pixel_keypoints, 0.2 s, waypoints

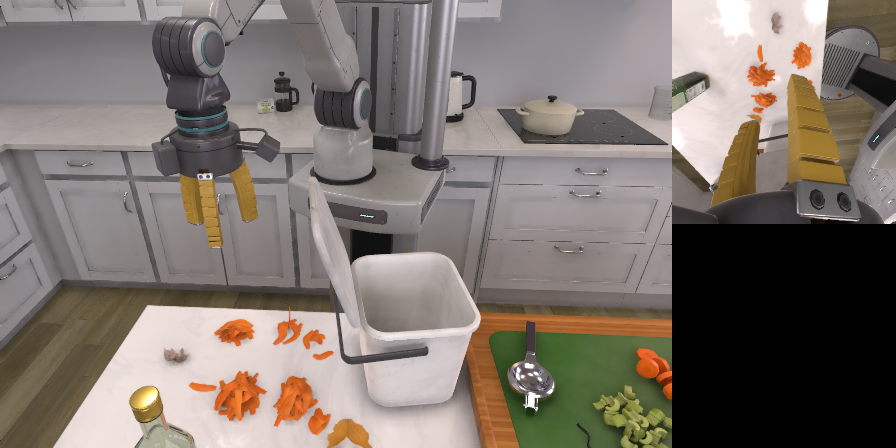R -166 4 649, 2 86 51, -9 -51 86, 66. Camera 599, -2 -86 -51

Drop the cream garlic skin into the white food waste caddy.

R354428534363562536375516527
